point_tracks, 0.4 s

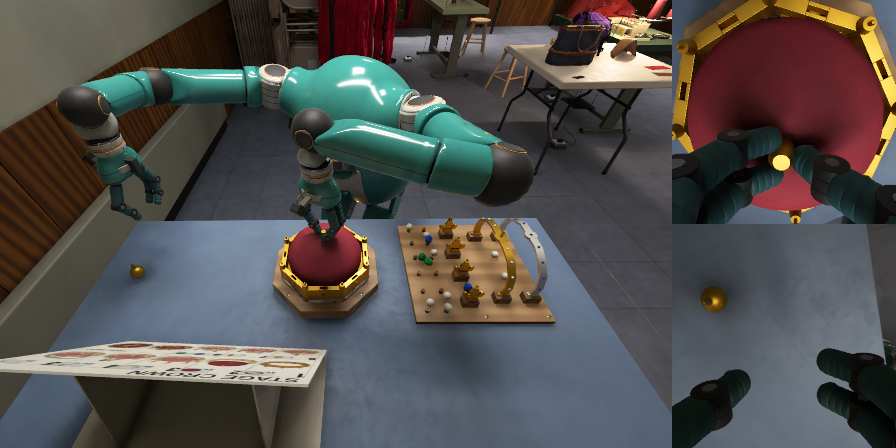R -447 -42 704, 1 71 70, 22 -69 69, 40, tips 0 -29 146, 12 28 147, -12 28 147. L -28 16 662, 4 73 68, -84 -34 42, 4, tips 0 13 144, 12 -10 146, -12 -7 146. Base. Camera 1421, -2 -72 -70
0: (116.6, 160.8, 0.620)
1: (134.8, 213.4, 0.683)
2: (151.6, 196.8, 0.725)
3: (0.000, -0.029, 0.146)
4: (0.012, 0.028, 0.147)
5: (-0.012, 0.028, 0.147)
10: (317.5, 185.7, 0.580)
11: (317.5, 228.3, 0.667)
12: (326.7, 232.1, 0.657)
13: (0.000, 0.013, 0.144)
14: (0.012, -0.010, 0.146)
15: (-0.012, -0.007, 0.146)
base: (0.000, 0.000, 0.000)

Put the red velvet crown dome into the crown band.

0: (116.6, 160.8, 0.620)
1: (134.7, 213.4, 0.683)
2: (151.7, 196.8, 0.725)
10: (317.8, 189.7, 0.587)
11: (318.6, 231.7, 0.673)
12: (326.0, 234.9, 0.664)
13: (0.000, -0.002, 0.138)
14: (0.012, 0.001, 0.142)
15: (-0.012, 0.002, 0.142)
